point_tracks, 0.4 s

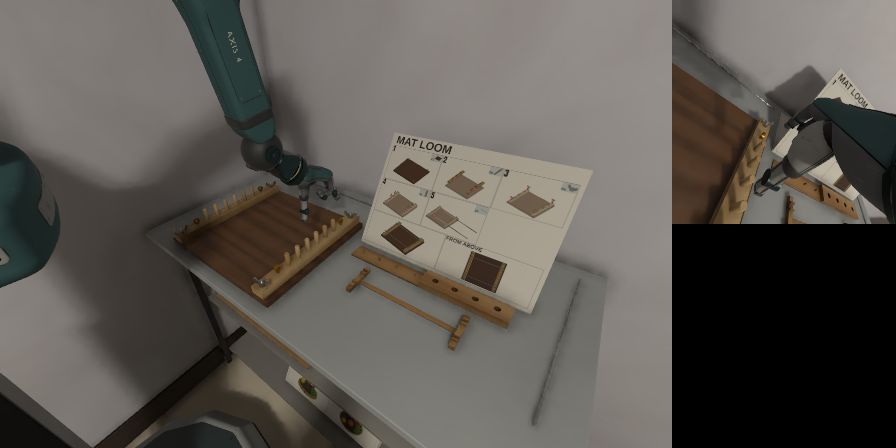R -35 -46 751, 14 75 64, 71 -53 46, 64, tips 15 -8 124, 15 98 126, 6 44 74. Base. Camera 526, -4 -82 -57
0: (311.4, 161.5, 0.674)
1: (307.8, 213.2, 0.731)
2: (333.0, 196.1, 0.770)
3: (0.015, -0.008, 0.124)
4: (0.015, 0.098, 0.126)
5: (0.006, 0.044, 0.074)
base: (0.000, 0.000, 0.000)

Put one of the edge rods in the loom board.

0: (311.6, 161.5, 0.674)
1: (307.9, 213.3, 0.731)
2: (333.1, 196.2, 0.770)
4: (0.015, 0.101, 0.125)
5: (0.007, 0.044, 0.074)
base: (0.000, 0.000, -0.008)
